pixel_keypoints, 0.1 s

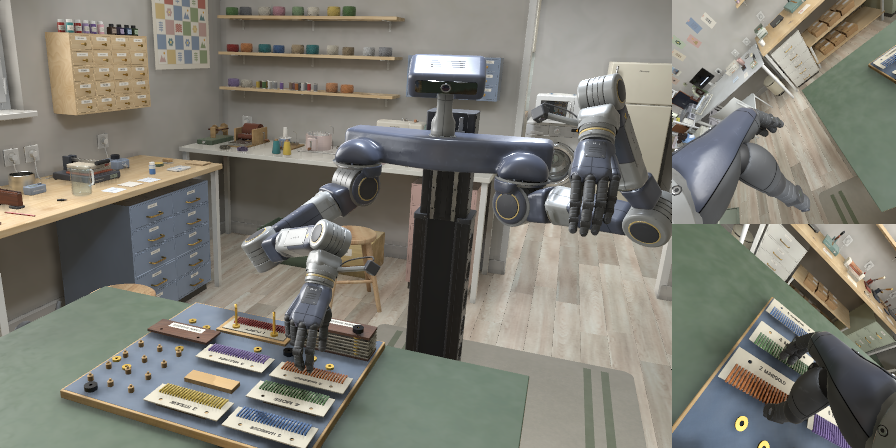R -43 260 1149, -2 96 29, -36 26 -89, 67, tips 15 5 125, 24 87 126, 6 88 126, -10 40 66, -22 39 60. L 423 -10 1016, -3 96 29, 36 -26 90, 96, tips 15 12 123, 21 -106 124, 4 -106 125, -13 -107 122, -28 -104 102. Base. Camera 1482, 3 -96 -29

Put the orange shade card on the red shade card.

R480624500488690502469723497t500500500i500500500m500499500r500500500l500500499 L748389500
